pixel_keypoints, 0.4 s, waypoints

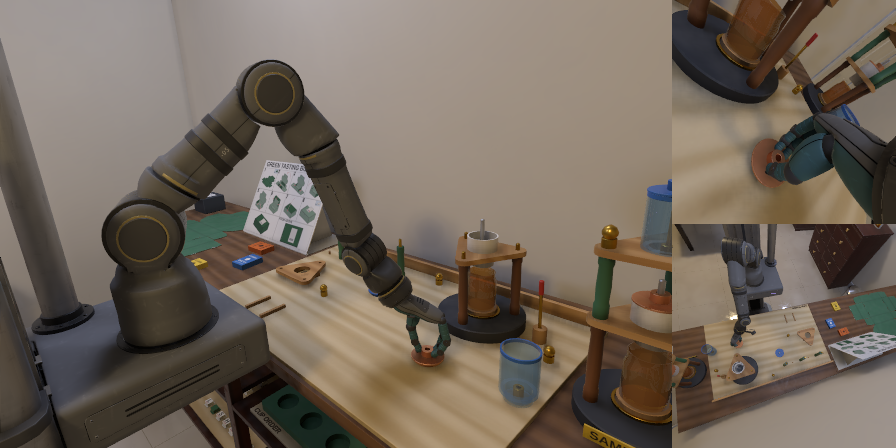R 170 229 767, 8 95 30, 95 2 -32, 17, tips 13 24 105, 18 54 105, 3 52 106. Base. Camera 492, -8 -95 -30

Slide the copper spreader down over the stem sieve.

R588577497584666493595667500t500511497i500493498m500496498 B500500500
